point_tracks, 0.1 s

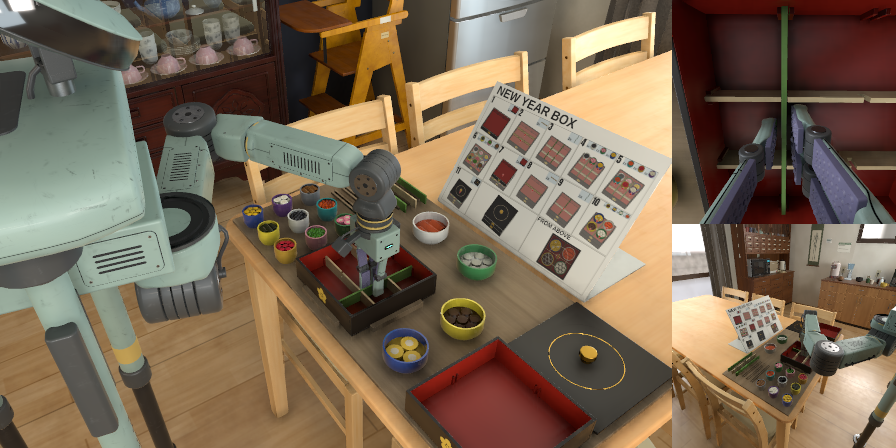R 73 115 1131, 3 80 60, -55 -49 68, 13. Base. Camera 1523, -3 -80 -60
0: (373.6, 233.6, 1.059)
1: (378.3, 287.8, 1.120)
2: (368.1, 278.1, 1.142)
base: (0.000, 0.000, 0.000)

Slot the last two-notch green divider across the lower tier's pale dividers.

0: (373.6, 231.8, 1.056)
1: (379.2, 287.0, 1.116)
2: (367.3, 275.8, 1.142)
